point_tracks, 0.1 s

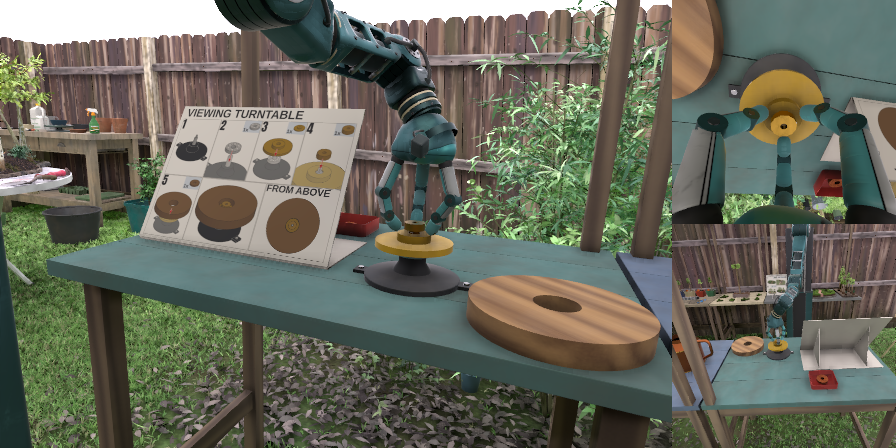R 121 -4 694, -7 97 25, -71 -22 67, 43, tips 0 -30 152, 26 15 152, -26 15 152. Base. Camera 239, 3 -98 -22
0: (423.5, 141.3, 0.664)
1: (431.4, 224.8, 0.673)
2: (397.3, 215.7, 0.715)
3: (0.000, -0.030, 0.152)
4: (0.026, 0.015, 0.152)
5: (-0.026, 0.015, 0.152)
base: (0.000, 0.000, 0.000)

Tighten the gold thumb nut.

0: (423.6, 141.3, 0.666)
1: (434.9, 222.9, 0.686)
2: (393.4, 217.6, 0.700)
4: (0.027, 0.016, 0.152)
